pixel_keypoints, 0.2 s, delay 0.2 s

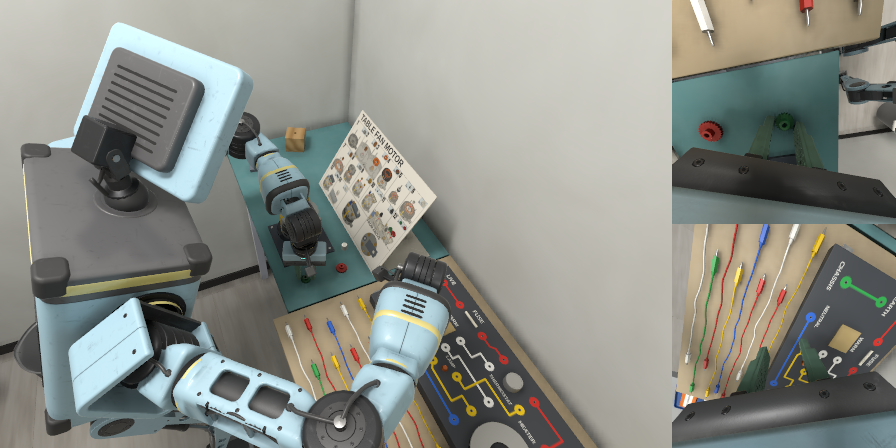R 147 231 846, -3 67 74, 48 -64 60, 42. L -85 142 1100, -3 67 74, -100 -2 -2, 28. Base. Camera 1794, 3 -66 -75

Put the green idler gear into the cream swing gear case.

R576614500 L468535502466575502473575502 B500500500
